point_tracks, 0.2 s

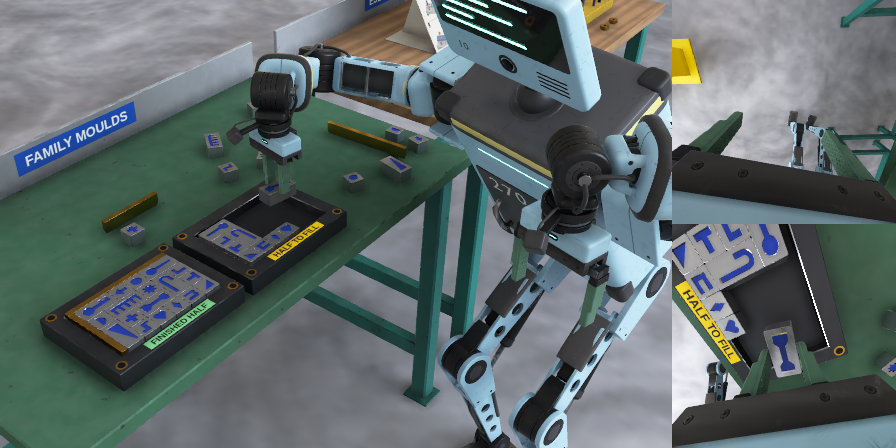R -120 -84 1682, 1 82 58, -66 -43 61, 36. L 296 94 1122, 0 82 57, -60 -46 66, 110. Base. Camera 997, 0 -82 -57
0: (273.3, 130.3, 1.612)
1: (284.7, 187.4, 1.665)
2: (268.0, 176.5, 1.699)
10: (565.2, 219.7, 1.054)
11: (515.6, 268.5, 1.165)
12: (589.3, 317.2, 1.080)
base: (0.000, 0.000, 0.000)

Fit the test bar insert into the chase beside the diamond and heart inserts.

0: (263.1, 141.9, 1.579)
1: (269.5, 196.0, 1.642)
2: (262.6, 192.3, 1.653)
10: (565.7, 220.3, 1.054)
11: (516.0, 268.9, 1.165)
12: (589.7, 317.7, 1.080)
